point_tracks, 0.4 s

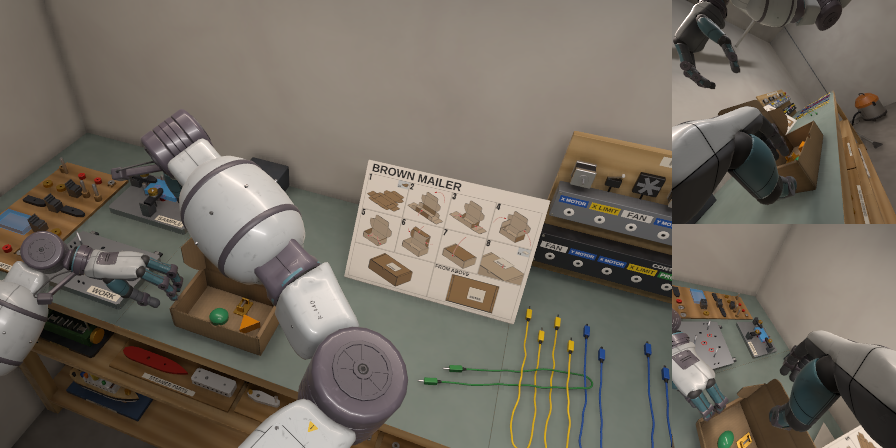R -283 -43 1047, 3 70 72, -24 -69 68, 56, tips 21 20 154, 30 96 155, 6 96 155. L -384 160 1179, 55 60 58, -84 42 36, 38, tips 21 -29 153, 30 -86 154, 6 -89 154. Base. Camera 1009, 3 -74 -68
0: (176.2, 152.8, 0.961)
1: (192.2, 214.2, 1.021)
2: (190.0, 188.4, 1.073)
3: (0.021, 0.020, 0.154)
4: (0.030, 0.096, 0.155)
5: (0.006, 0.096, 0.155)
10: (119.0, 265.0, 1.110)
11: (152.1, 300.1, 1.189)
12: (171.0, 290.4, 1.169)
13: (0.021, -0.029, 0.153)
14: (0.030, -0.086, 0.154)
15: (0.006, -0.089, 0.154)
base: (0.000, 0.000, 0.000)

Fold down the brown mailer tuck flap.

0: (204.2, 131.5, 1.043)
1: (209.7, 191.0, 1.098)
2: (216.6, 168.4, 1.154)
3: (0.021, 0.019, 0.154)
4: (0.030, 0.097, 0.155)
10: (118.8, 265.1, 1.110)
11: (151.7, 300.4, 1.190)
12: (171.1, 290.3, 1.168)
13: (0.021, -0.028, 0.153)
14: (0.030, -0.088, 0.155)
15: (0.006, -0.088, 0.154)
